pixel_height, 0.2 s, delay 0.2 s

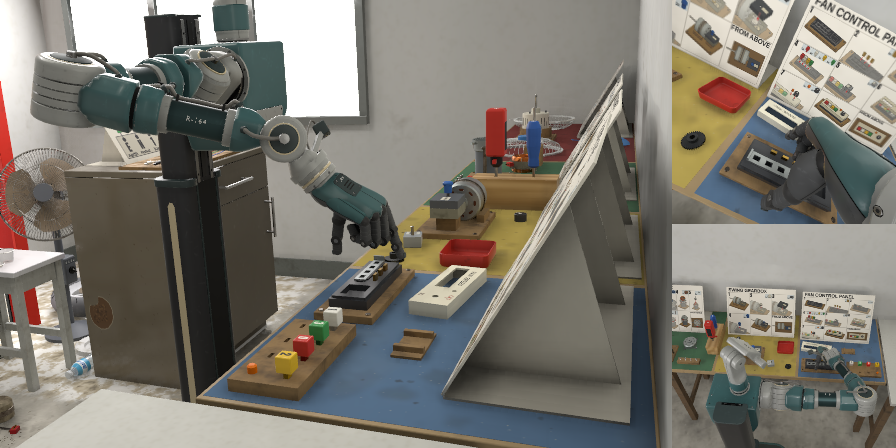R 35 315 1076, 10 97 24, 93 0 -37, 64, tips 15 -7 124, 15 99 126, 7 44 74, -10 40 66, -21 39 59. Camera 383, -1 24 97, 100 6 0

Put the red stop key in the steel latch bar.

R356246090494500503475t500522501i500488500m500500500r500500500l500500500
